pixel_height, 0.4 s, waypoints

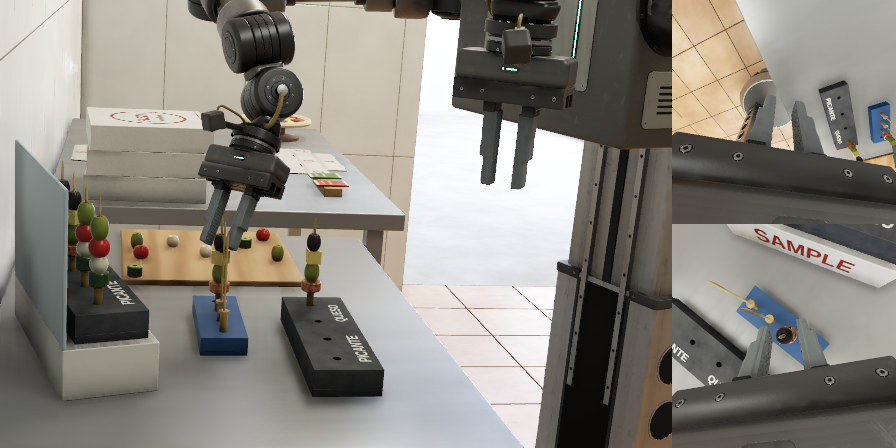R -127 363 1356, -25 87 -44, -87 0 49, 30. L 183 191 1038, 0 100 0, -91 0 42, 20. Camera 490, 2 24 97, 100 -7 0

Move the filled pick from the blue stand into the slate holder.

R220231134509500495500
